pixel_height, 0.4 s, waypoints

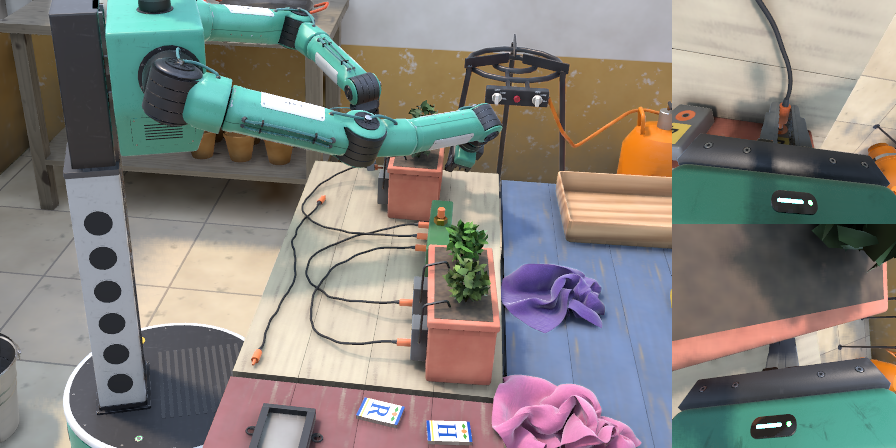R 301 1004 2064, -26 81 52, 15 -50 85, 0. L 100 1017 2100, 13 99 -3, 17 0 99, 13. Base. Camera 1066, 0 50 87, 100 -1 0

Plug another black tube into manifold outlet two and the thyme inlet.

R447165061 L376163049500500500487
